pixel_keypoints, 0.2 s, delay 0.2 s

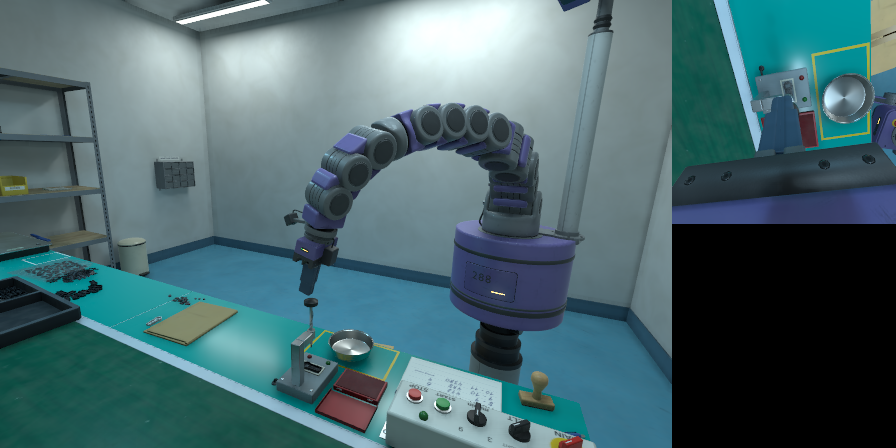R -65 142 722, -24 92 32, 46 -19 87, 0. Base. Camera 520, 1 -98 -21

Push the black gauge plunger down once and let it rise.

R482527501467602497473596505 B500500500
